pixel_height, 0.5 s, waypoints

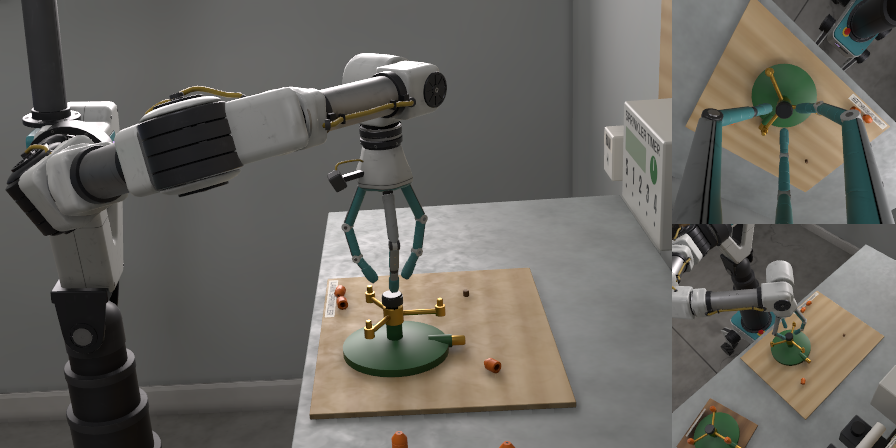R 33 586 1342, 0 100 0, -9 0 100, 42, tips 0 -28 199, 23 14 199, -23 14 200. Base. Camera 718, -3 35 94, 100 8 0

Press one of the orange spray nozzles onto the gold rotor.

R386274130507457489513t500494500i506503500m494503500 B500500500
